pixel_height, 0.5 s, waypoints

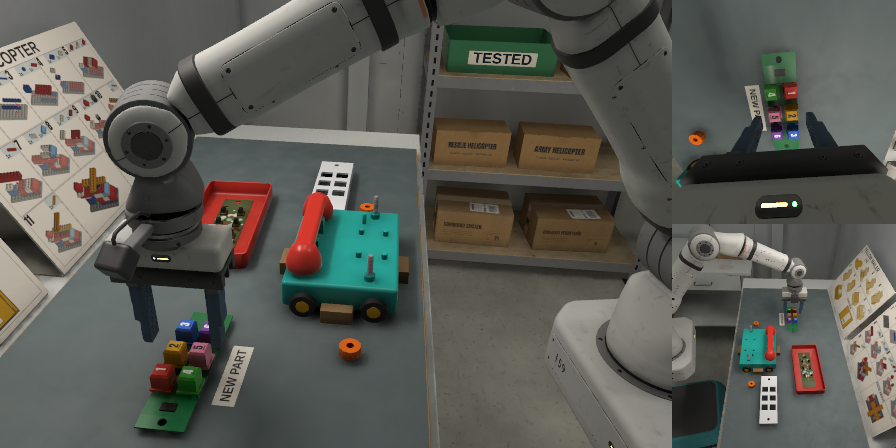R -153 396 465, 1 100 0, -99 1 10, 62. Camera 464, 1 49 87, 100 -2 0

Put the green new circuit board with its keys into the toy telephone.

R188359028500501500500
